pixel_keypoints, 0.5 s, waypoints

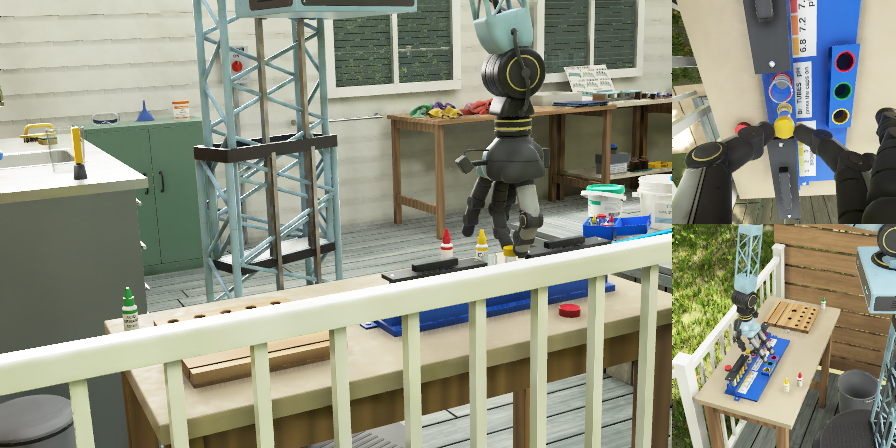R 297 28 1317, 5 98 20, -28 -18 94, 21, tips 0 -23 176, 30 110 168, 0 21 178, -30 109 168. Camera 432, -5 -98 -21

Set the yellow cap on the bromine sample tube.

R675424500678531506671527495t500504499i500500500m500496499r500500500
